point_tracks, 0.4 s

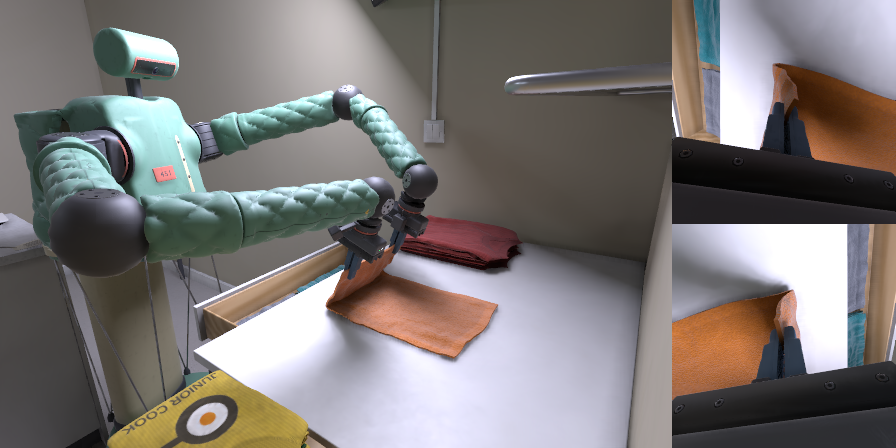R 33 117 906, -24 84 49, -73 -49 47, 4. L 164 67 1054, -24 84 49, 73 49 -48, 3. Base. Camera 1285, -4 -96 -29
0: (362.2, 230.4, 0.847)
1: (352.4, 274.2, 0.901)
2: (345.0, 268.8, 0.912)
10: (407.4, 210.4, 0.995)
11: (396.5, 249.0, 1.049)
12: (389.9, 244.7, 1.060)
base: (0.000, 0.000, 0.000)

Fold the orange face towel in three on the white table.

0: (381.9, 251.5, 0.822)
1: (364.6, 291.0, 0.885)
2: (357.0, 283.7, 0.895)
10: (425.4, 227.8, 0.971)
11: (407.3, 262.3, 1.035)
12: (401.8, 257.6, 1.042)
